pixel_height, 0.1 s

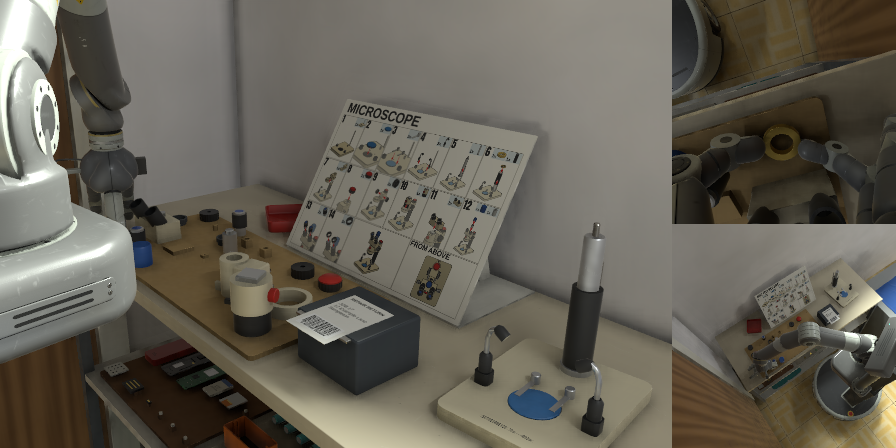R -410 456 1193, -1 100 2, -35 -3 94, 32, tips 0 -31 158, 30 112 167, 0 24 160, -30 114 166. Base. Camera 473, 0 34 94, 100 -1 0

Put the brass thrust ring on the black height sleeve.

R116237017500500500485t500506497i500497502m500492496r500492505
